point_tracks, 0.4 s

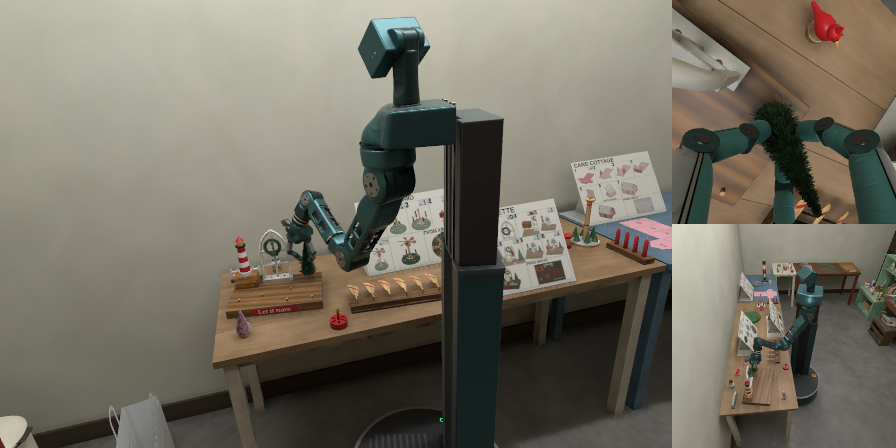R -113 121 1524, 16 80 58, 96 -27 10, 30, tips 0 -23 152, 19 11 152, -21 12 152. Base. Camera 783, -10 -93 -36
0: (298.2, 229.9, 1.455)
1: (298.7, 256.7, 1.522)
2: (311.4, 253.1, 1.527)
3: (0.000, -0.023, 0.152)
4: (0.019, 0.011, 0.152)
5: (-0.021, 0.012, 0.152)
base: (0.000, 0.000, 0.000)

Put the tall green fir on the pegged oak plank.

0: (298.6, 232.6, 1.459)
1: (301.0, 258.7, 1.527)
2: (309.8, 256.1, 1.530)
3: (0.000, -0.011, 0.147)
4: (0.004, 0.005, 0.145)
5: (-0.006, 0.004, 0.144)
